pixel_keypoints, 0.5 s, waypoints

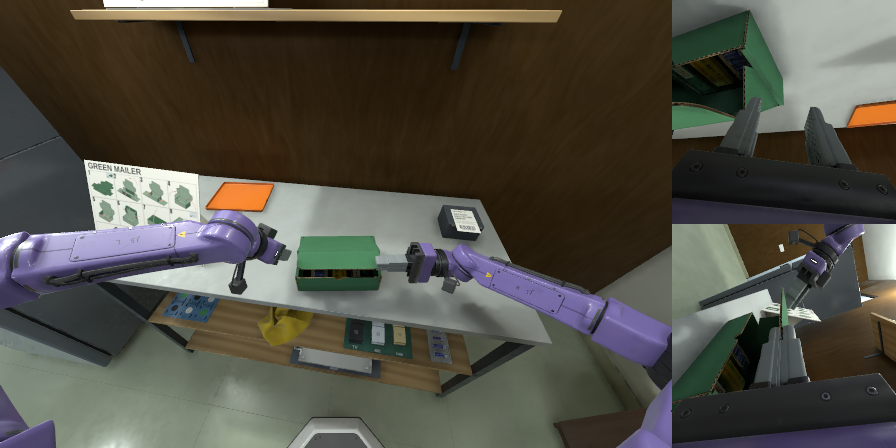R 110 97 554, -100 0 -1, 0 -83 -56, 2. L -154 68 581, 13 21 97, -90 -38 21, 50. Base. Head 0 44. Camera 621, 0 -72 -69

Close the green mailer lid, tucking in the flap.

R589562526541565525542561526 L436508485442513490462545476 B500500500
